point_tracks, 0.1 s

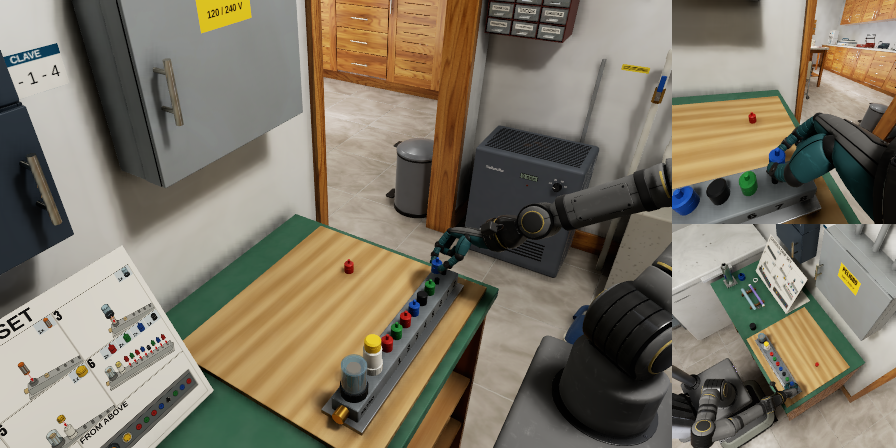R 207 79 1045, -60 76 23, -34 -50 80, 7, tips 13 25 104, 14 53 105, 5 37 54. Base. Camera 1579, -2 -82 -57
0: (476.8, 216.8, 1.018)
1: (440.7, 266.0, 1.034)
2: (434.0, 258.4, 1.056)
3: (0.013, 0.025, 0.104)
4: (0.014, 0.053, 0.105)
5: (0.005, 0.037, 0.054)
base: (0.000, 0.000, 0.000)

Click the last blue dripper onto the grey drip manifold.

0: (477.9, 219.3, 1.016)
1: (441.1, 267.9, 1.034)
2: (436.0, 262.4, 1.050)
3: (0.014, 0.035, 0.101)
4: (0.015, 0.043, 0.102)
